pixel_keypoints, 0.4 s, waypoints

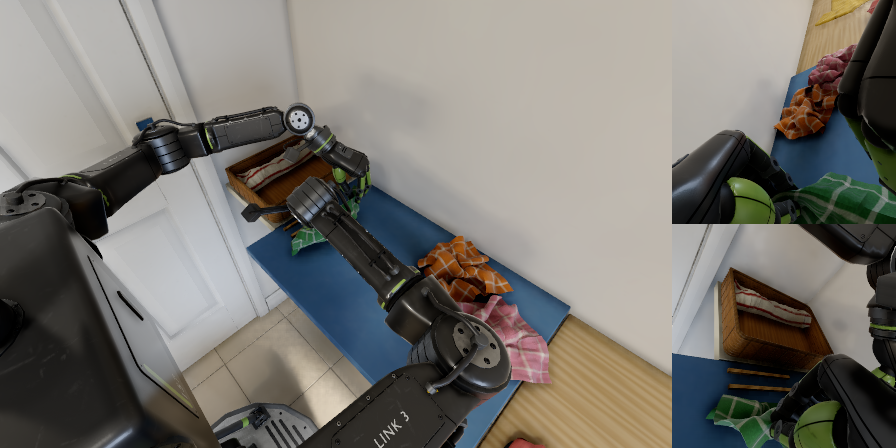R -64 0 735, 2 59 81, -16 -80 58, 0, tips 14 43 124, 19 54 127, 4 46 123, -13 47 122, -28 49 110. L 46 -66 801, 17 72 67, -93 -11 35, 0, tips 15 -39 125, 21 -53 126, 3 -50 126, -13 -47 122, -27 -49 109. Base. Camera 669, -4 -69 -72

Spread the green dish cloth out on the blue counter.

R477473508481529507479514512t503522491i501484494m500499500r500500500l500501500 L519419511523479509530479509t502475490i499512495m502508496r500499500l500500500 B500500500
